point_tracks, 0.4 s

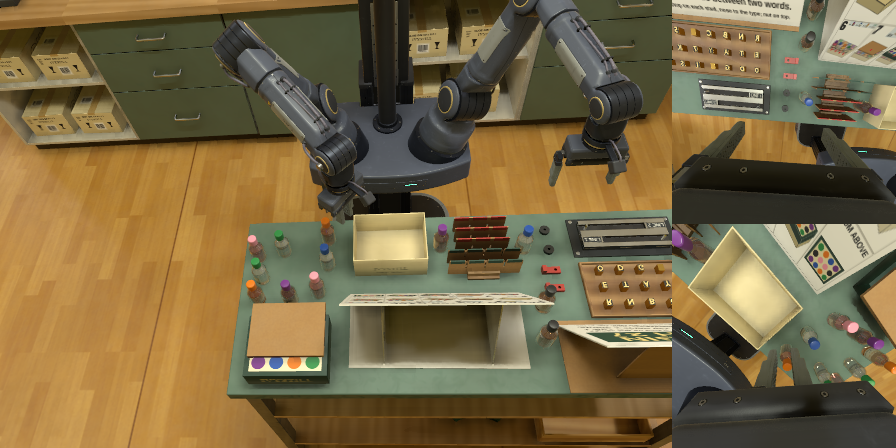R 21 -22 1298, 10 55 83, -63 68 -37, 19. L 533 -99 1165, 10 55 83, -99 3 10, 110. Base. Camera 1255, -10 -55 -83
0: (339.0, 183.8, 1.198)
1: (348.5, 208.6, 1.305)
2: (338.5, 219.3, 1.290)
10: (597.1, 140.3, 1.066)
11: (549.4, 178.9, 1.172)
12: (611.6, 176.4, 1.159)
base: (0.000, 0.000, 0.000)

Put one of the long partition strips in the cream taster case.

0: (394.3, 199.1, 1.193)
1: (397.5, 222.0, 1.301)
2: (392.0, 234.7, 1.283)
10: (597.4, 140.2, 1.066)
11: (549.6, 178.9, 1.172)
12: (611.8, 176.3, 1.159)
